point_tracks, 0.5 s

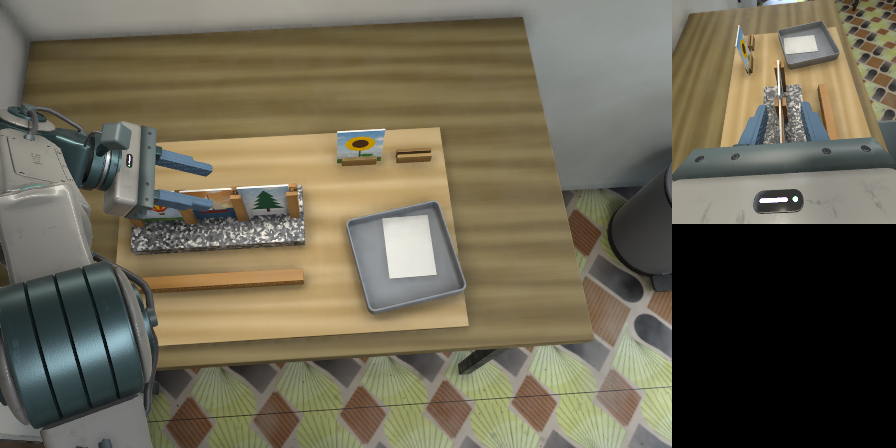R -181 -50 812, 79 17 59, 7 93 -37, 42. Base. Camera 893, 0 -37 -93
0: (110.4, 165.4, 0.742)
1: (200.6, 165.2, 0.824)
2: (200.2, 206.6, 0.801)
base: (0.000, 0.000, 0.000)

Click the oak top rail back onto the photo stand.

0: (112.7, 237.4, 0.733)
1: (203.4, 230.4, 0.815)
2: (202.9, 274.2, 0.792)
